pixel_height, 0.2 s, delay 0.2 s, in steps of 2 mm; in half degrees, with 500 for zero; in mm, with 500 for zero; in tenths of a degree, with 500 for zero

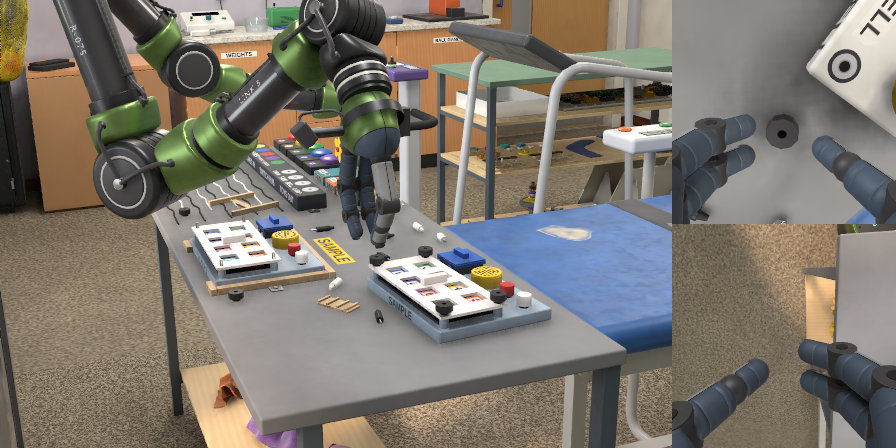R 30 313 968, 0 100 0, -35 0 94, 20, tips 0 -19 145, 12 18 147, -12 18 147. L 63 548 1871, -3 100 -2, 66 4 75, 38, tips 0 28 146, 12 -27 146, -12 -27 147. Base. Camera 1387, -1 30 95, 100 3 0

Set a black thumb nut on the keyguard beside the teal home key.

R371228537500500500501t500500500i500500500m500500500 L373211410500500500501t500500500i500501500m500500500 B500500500
